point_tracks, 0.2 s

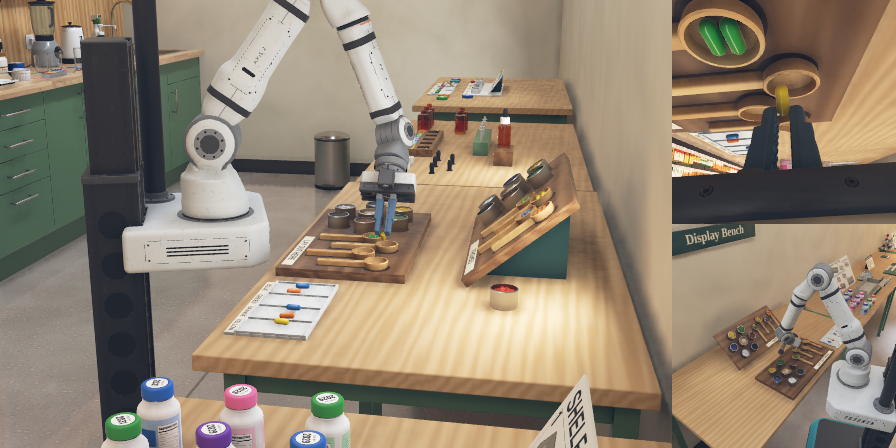R 95 9 1792, -14 89 -44, 98 5 -20, 9. Base. Camera 541, -1 -97 -26
0: (388.5, 176.0, 1.845)
1: (374.7, 227.0, 1.795)
2: (389.0, 227.8, 1.789)
base: (0.000, 0.000, 0.000)

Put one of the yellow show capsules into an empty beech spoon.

0: (388.7, 179.4, 1.847)
1: (375.3, 230.5, 1.797)
2: (389.4, 231.2, 1.791)
